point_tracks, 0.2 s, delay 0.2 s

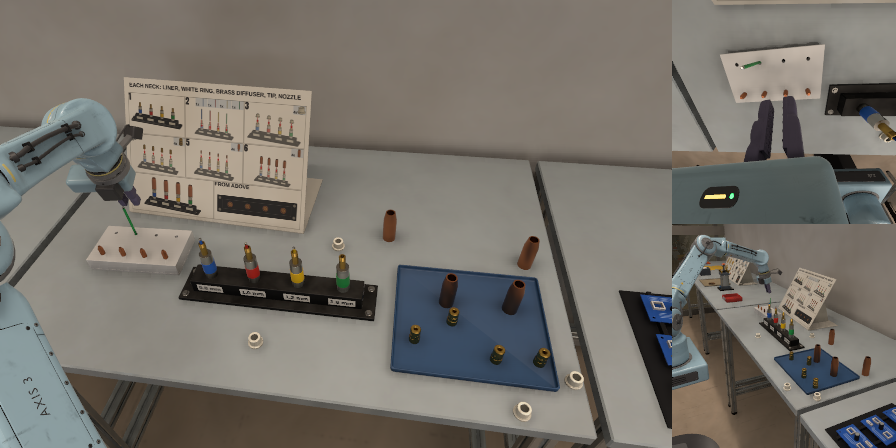R -384 -47 861, 2 50 87, 100 -3 -1, 12. Base. Camera 717, -3 -71 -70
0: (101.4, 158.6, 0.757)
1: (122.6, 198.3, 0.861)
2: (139.5, 197.7, 0.861)
base: (0.000, 0.000, 0.000)

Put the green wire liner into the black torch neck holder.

0: (88.5, 159.8, 0.789)
1: (110.1, 198.0, 0.893)
2: (126.5, 197.3, 0.893)
